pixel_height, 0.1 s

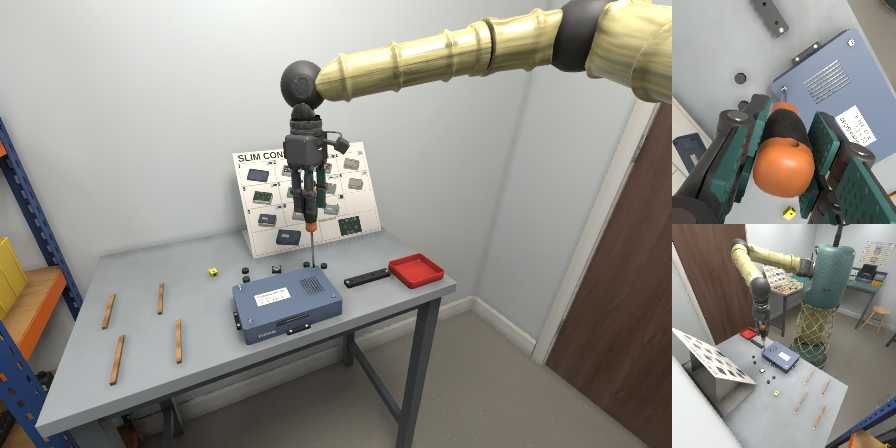R -54 255 624, 2 100 0, -44 0 -90, 31. Base. Camera 472, 0 44 90, 100 -1 0

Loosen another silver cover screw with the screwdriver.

R310199222500546501491 B500500500
